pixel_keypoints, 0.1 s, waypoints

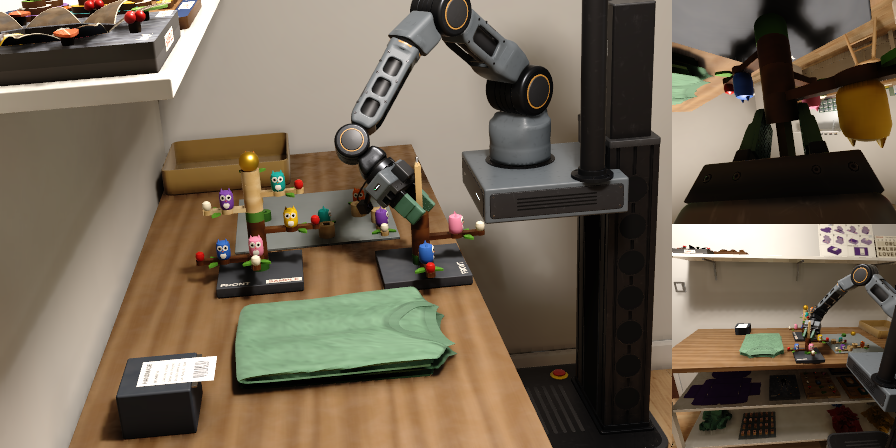R 164 -26 1901, 70 70 -16, 51 -33 80, 34. Base. Camera 1594, -8 -94 -34

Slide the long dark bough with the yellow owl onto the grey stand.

R539417500578486502588475499 B500500500
